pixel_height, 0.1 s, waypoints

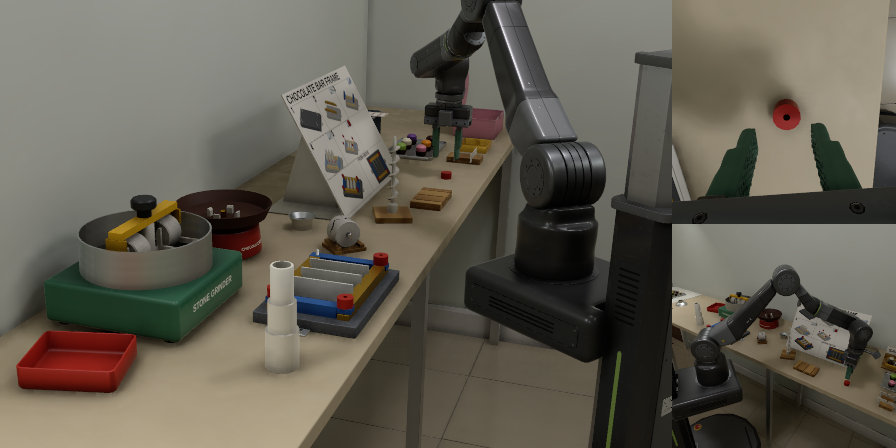R 283 574 2237, 0 100 -1, 95 0 -32, 41. Base. Camera 639, 0 32 95, 100 -1 0

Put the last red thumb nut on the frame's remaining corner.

R445152064501500500500 B500500500
